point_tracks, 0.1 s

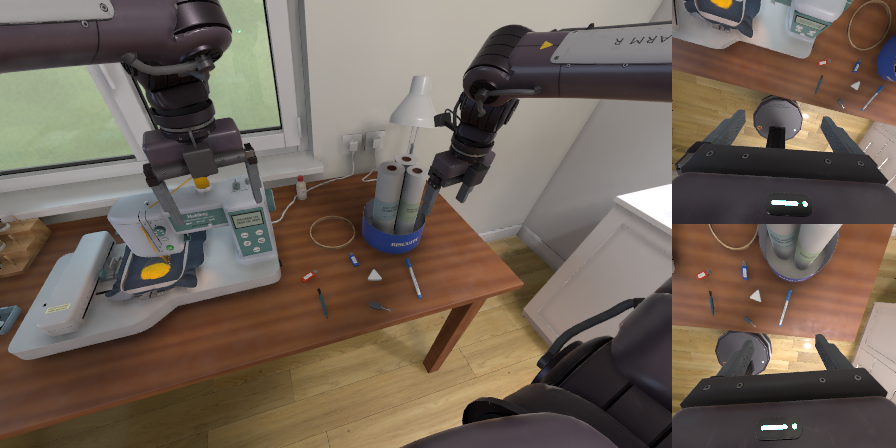R 233 -46 591, -5 69 72, 89 -29 34, 89. L -183 -30 430, 0 73 68, 90 -30 32, 110. Camera 659, 0 -73 -68
0: (465.6, 152.3, 0.504)
1: (423.7, 208.3, 0.572)
2: (462.4, 194.8, 0.609)
10: (189.9, 129.3, 0.348)
11: (258.6, 192.6, 0.451)
12: (171.9, 215.7, 0.409)

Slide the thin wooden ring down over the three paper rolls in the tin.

0: (468.2, 159.3, 0.503)
1: (427.4, 207.0, 0.584)
2: (451.2, 199.0, 0.610)
10: (190.1, 129.4, 0.348)
11: (258.8, 192.6, 0.451)
12: (172.1, 215.7, 0.409)
